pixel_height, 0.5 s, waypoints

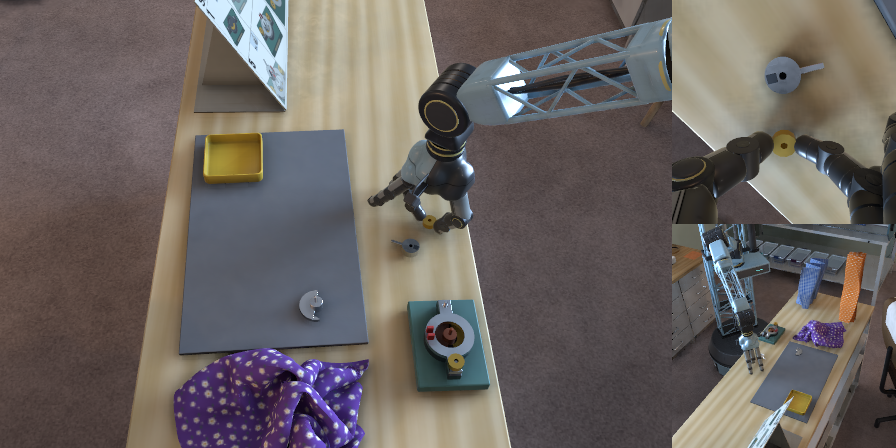R 185 925 718, 0 100 0, -78 1 63, 19, tips 0 -22 175, 30 103 174, 0 20 178, -30 98 176. Camera 952, 1 80 60, 100 -2 0

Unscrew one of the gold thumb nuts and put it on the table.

R429218023501499500485t500502499i500501499m500496499r500500500
